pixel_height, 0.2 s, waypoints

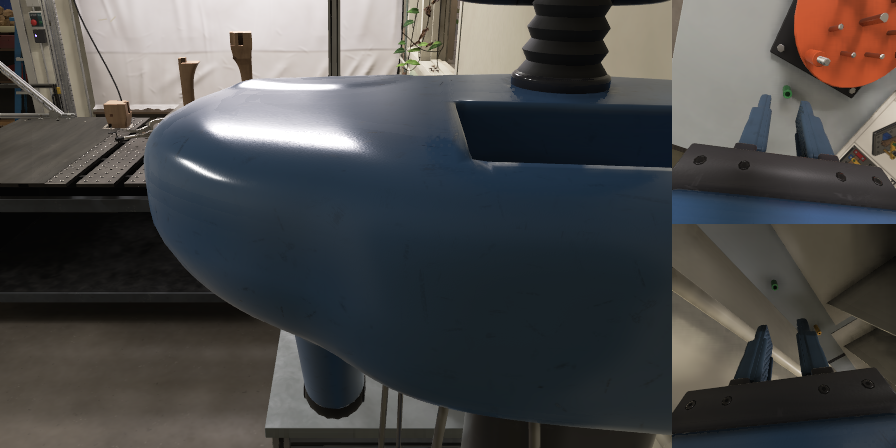R 448 602 1074, -2 98 22, -89 -11 45, 30. L 25 701 1019, 0 100 9, 95 -2 30, 30. Base. Camera 798, 0 41 91, 100 0 0

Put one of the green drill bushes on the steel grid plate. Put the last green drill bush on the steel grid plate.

R537286155484467494500 L353330082494506500500 B500500500
